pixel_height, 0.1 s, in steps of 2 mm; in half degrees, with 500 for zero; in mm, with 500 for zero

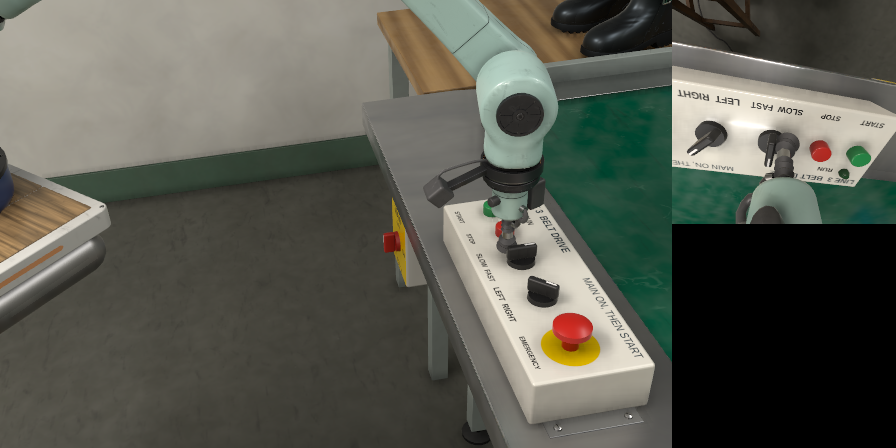R 165 583 784, 0 100 0, -54 0 84, 40. Camera 1436, -4 56 83, 100 7 0

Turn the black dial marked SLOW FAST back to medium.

R506249427500500500500
